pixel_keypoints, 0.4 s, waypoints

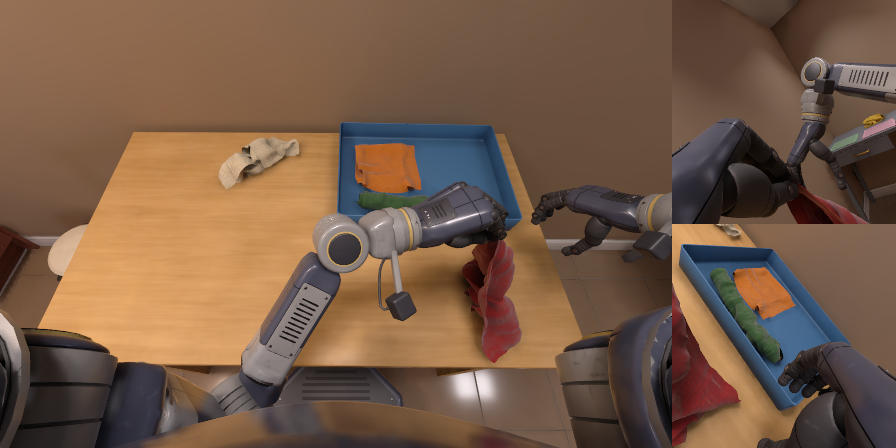R 400 17 546, -5 52 85, -41 -79 46, 56, tips 15 12 125, 21 82 125, 4 83 125, -12 85 122, -27 87 109. L 235 15 442, 77 23 59, -60 59 54, 0, tips 15 -43 125, 19 -52 126, 5 -47 126, -13 -47 122, -28 -49 110. Base. Head 0 60. Camera 1522, 0 -50 -87

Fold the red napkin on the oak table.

R778445489735537483703482489t500498500i500501500m500502500r500499500l500499500 L576428360625475389637460388t503470486i500519492m500508495r500499500l500500500 B500500500
